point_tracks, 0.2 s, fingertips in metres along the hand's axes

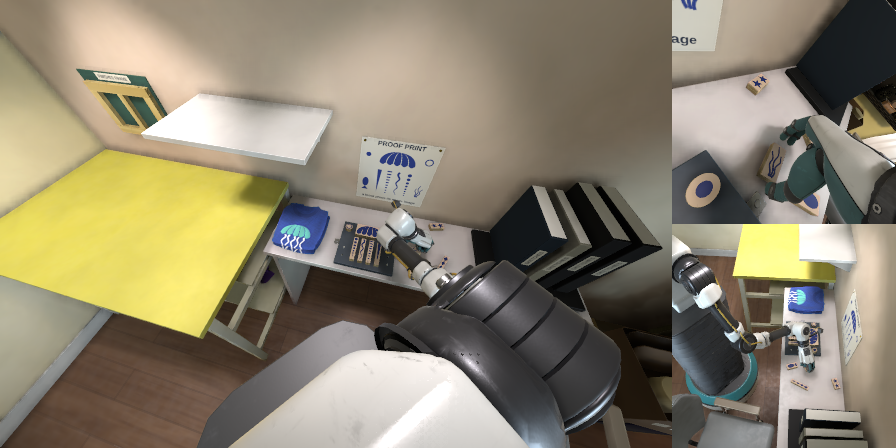R 311 92 897, 0 62 79, 99 -8 6, 67, tips 15 5 124, 24 88 126, 6 88 126, -10 40 66, -22 40 59. Base. Head -34 52. Camera 806, 0 -62 -79
0: (422.0, 228.0, 0.802)
1: (402.2, 246.9, 0.894)
2: (423.5, 245.0, 0.900)
3 thumb: (0.015, 0.005, 0.124)
4 index: (0.024, 0.088, 0.126)
5 middle: (0.006, 0.088, 0.126)
6 ring: (-0.010, 0.040, 0.066)
7 little: (-0.022, 0.040, 0.059)
base: (0.000, 0.000, 0.000)
head: (-0.602, 0.899)

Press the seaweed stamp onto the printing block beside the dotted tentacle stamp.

0: (420.8, 230.7, 0.815)
1: (401.3, 249.1, 0.907)
2: (422.3, 247.2, 0.913)
7 little: (-0.021, 0.040, 0.058)
head: (-0.599, 0.899)
